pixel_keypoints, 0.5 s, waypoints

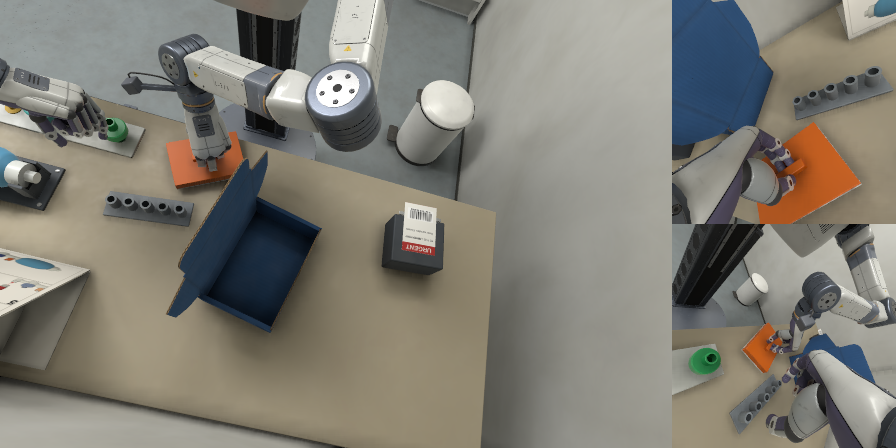R -449 -155 647, -8 59 81, 93 -24 27, 32, tips 15 14 124, 15 79 125, 6 44 75, -10 40 66, -22 39 59. L -290 -155 818, -23 15 96, -27 -96 8, 9, tips 15 -35 124, 24 -59 125, 6 -59 125, -10 -41 58, -21 -40 53. Camera 1612, 18 -31 -93

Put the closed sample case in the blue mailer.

R208275500228372499265363501t500499500i500500500m500500500r500500500l501500500 L358340425365370435367383436t503476490i498512496m499510495r499499498l500500500
